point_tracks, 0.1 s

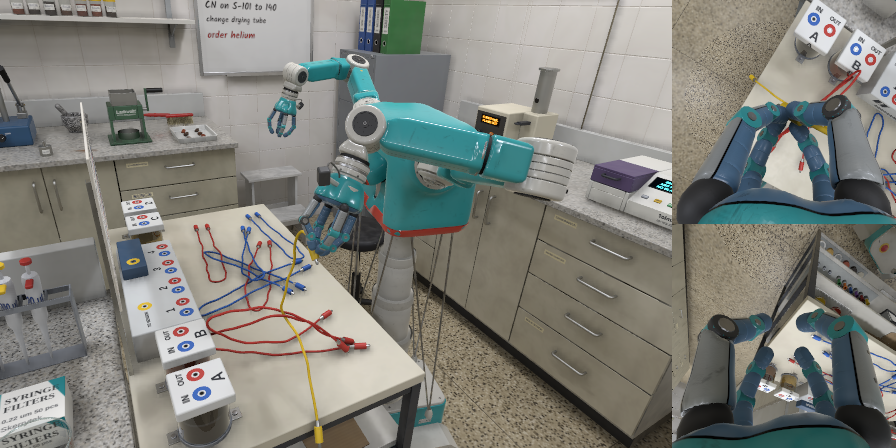R -210 -339 1590, -32 88 35, 24 43 -87, 34, tips 0 -24 124, 24 0 123, 0 24 123, -24 0 123. L -28 40 720, -37 93 -2, -86 -35 -38, 4, tips 0 12 119, 3 0 121, 0 -6 122, -16 0 121. Base. Camera 649, 4 -90 -44
0: (287.1, 99.4, 1.548)
1: (277.1, 129.5, 1.614)
2: (278.9, 133.1, 1.567)
3: (0.000, -0.024, 0.124)
4: (0.024, 0.000, 0.123)
5: (0.000, 0.024, 0.123)
6: (-0.024, 0.000, 0.123)
10: (345.2, 180.7, 0.722)
11: (312.2, 244.9, 0.715)
12: (324.7, 249.6, 0.724)
13: (0.000, 0.012, 0.119)
14: (0.003, 0.000, 0.121)
15: (0.000, -0.006, 0.122)
16: (-0.016, 0.000, 0.121)
base: (0.000, 0.000, 0.000)

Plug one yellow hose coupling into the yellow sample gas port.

0: (287.1, 99.4, 1.548)
1: (277.0, 129.5, 1.614)
2: (278.9, 133.1, 1.567)
4: (0.024, 0.000, 0.124)
6: (-0.024, 0.000, 0.124)
10: (360.0, 154.4, 0.705)
11: (322.3, 217.5, 0.705)
12: (331.2, 221.7, 0.716)
13: (0.000, -0.006, 0.107)
14: (-0.029, 0.000, 0.089)
15: (0.000, 0.028, 0.089)
16: (0.017, 0.000, 0.094)
